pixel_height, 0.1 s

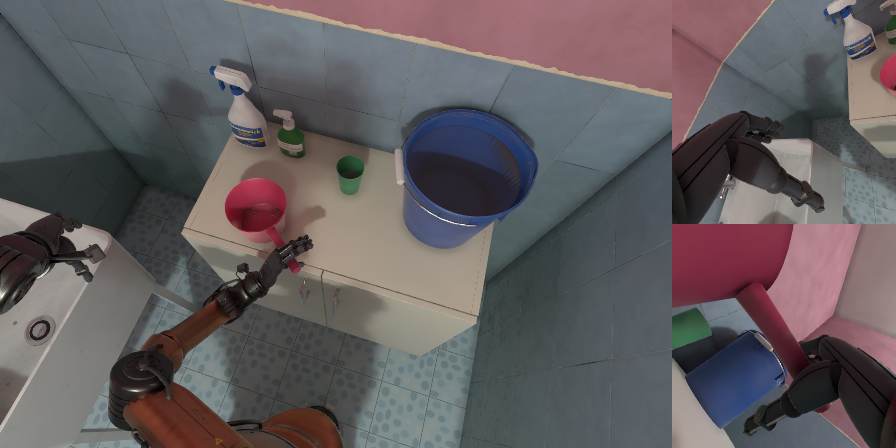R -80 892 332, 87 29 40, 18 -94 30, 81, tips 13 -10 103, 18 89 104, 3 89 105, -11 90 102. L -416 607 230, 0 100 0, 46 0 -89, 81, tips 13 10 103, 18 -89 104, 3 -89 105, -11 -90 102. Camera 986, 0 91 41, 100 0 0

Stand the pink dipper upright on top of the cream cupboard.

R295254102500500500500t500500500i500500500m500500500 L079249379500500500500
